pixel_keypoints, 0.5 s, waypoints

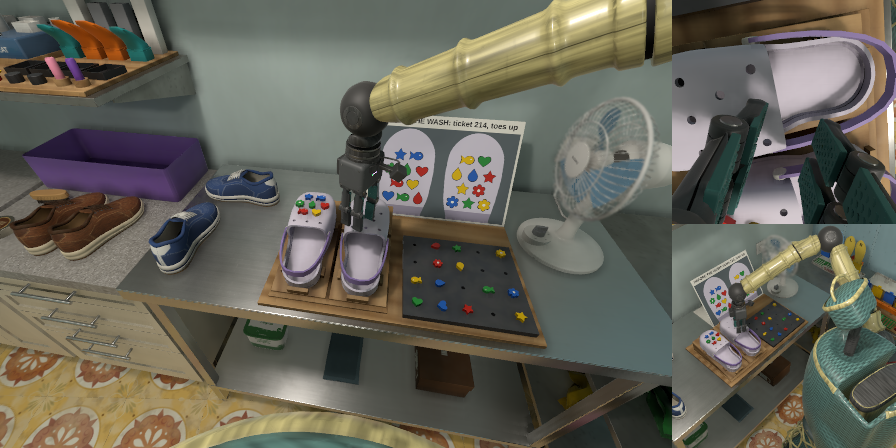R 49 -20 654, -1 74 68, -60 54 -59, 35. Base. Camera 614, 0 -74 -67

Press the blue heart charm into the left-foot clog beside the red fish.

R603468426600532421577542447 B500500500
